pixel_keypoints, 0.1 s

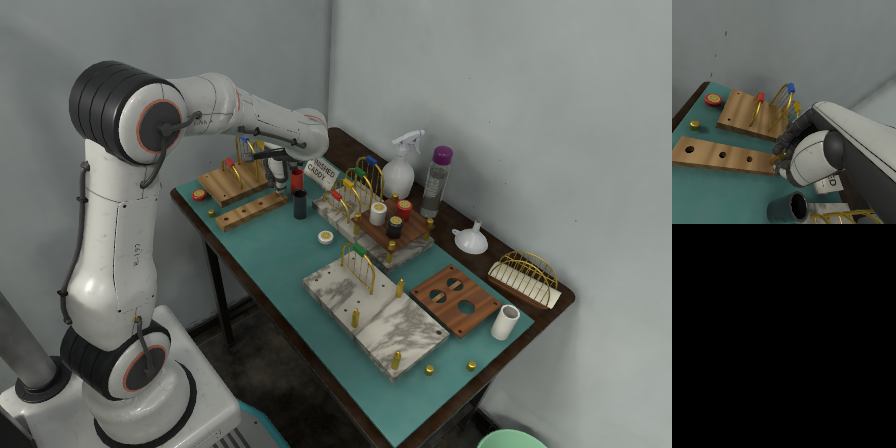R -149 -102 1159, -11 66 74, -31 -73 61, 2, tips 21 53 176, 34 78 178, 9 75 177, -14 60 80, -31 59 72. Base. Camera 808, 5 -73 -69

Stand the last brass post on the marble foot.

R442382497442440499442434495t501507498i499495498m500498499r500501500l501500500 B500500500
